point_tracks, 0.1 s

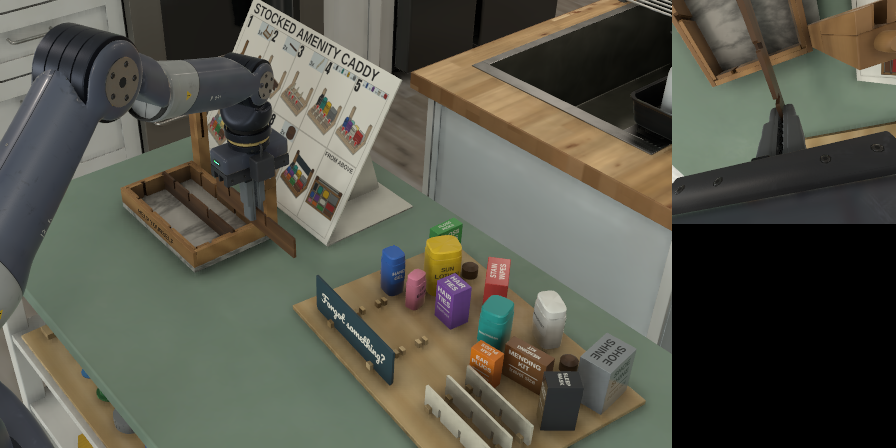R -128 -22 1486, 1 82 57, 81 -35 48, 3. Base. Camera 963, 0 -81 -59
0: (247.8, 142.1, 1.418)
1: (246.6, 211.6, 1.480)
2: (259.1, 206.6, 1.492)
base: (0.000, 0.000, 0.000)

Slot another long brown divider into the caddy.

0: (216.1, 131.0, 1.447)
1: (217.1, 199.4, 1.510)
2: (227.9, 195.1, 1.519)
